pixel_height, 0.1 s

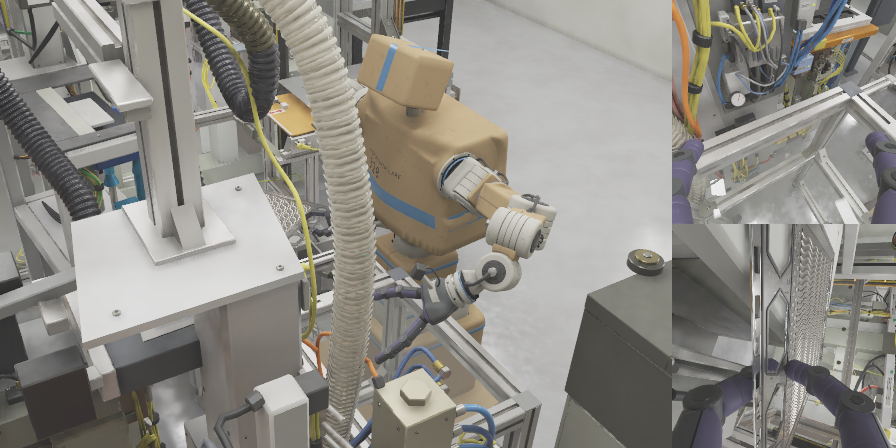R -84 1428 2140, -83 36 42, -32 -93 16, 2, tips 0 -11 146, 0 8 147. L 89 910 1037, -82 57 7, 0 -12 99, 126, tips 0 75 146, 0 -74 147. Camera 1434, 1 56 83, 100 -1 0

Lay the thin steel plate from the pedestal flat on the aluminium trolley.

R306222008501500501498t500507497i500490495 L380324524
